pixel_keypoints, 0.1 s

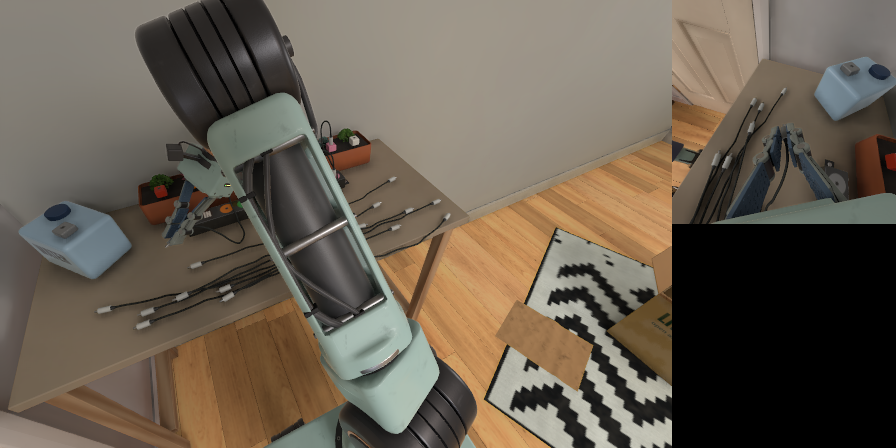R -331 18 619, -56 80 22, -77 -60 20, 11. Base. Camera 1348, 0 -70 -71

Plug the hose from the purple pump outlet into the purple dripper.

R380421501360498516353491509 B500500500
